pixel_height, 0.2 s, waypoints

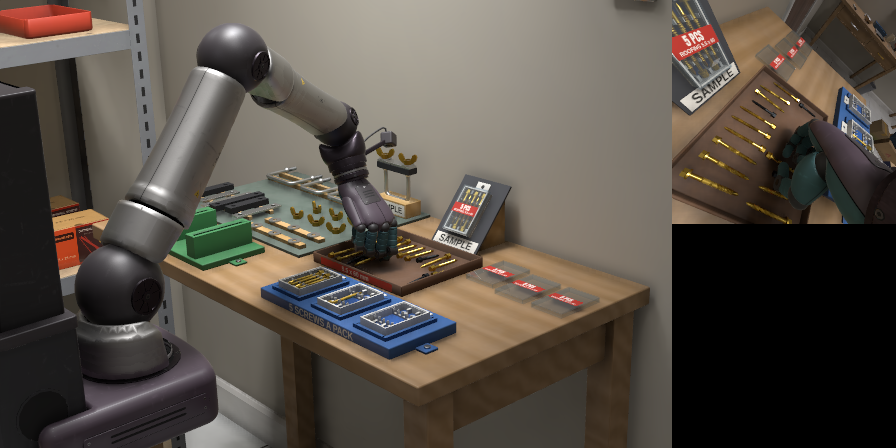R 35 643 1709, -12 98 16, 59 20 -78, 1, tips 17 36 107, 18 59 108, 6 43 74, -10 40 66, -22 39 59. Base. Camera 653, -1 32 95, 100 4 0

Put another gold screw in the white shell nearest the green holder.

R371261002500500500499t500500500i500500500m500500500r500500500l500500500 B500500500
